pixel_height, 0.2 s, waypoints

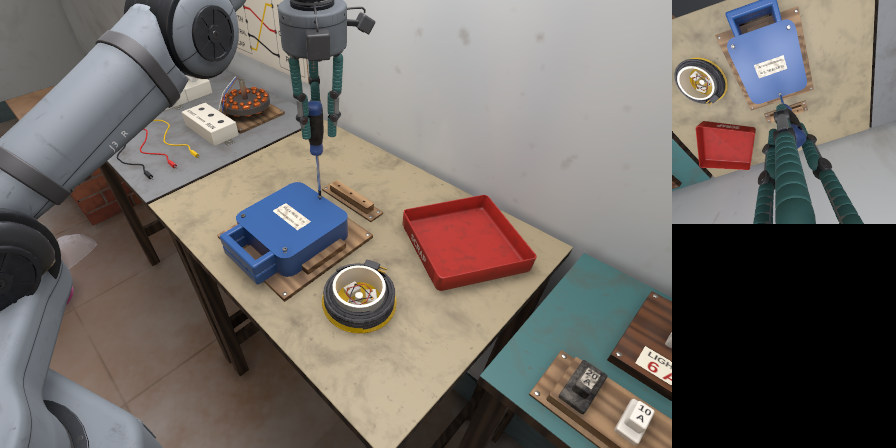R -45 364 645, -2 100 2, -93 -3 37, 36. Base. Camera 594, -3 68 73, 100 4 0

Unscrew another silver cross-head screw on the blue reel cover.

R317127227500499500464 B500500500
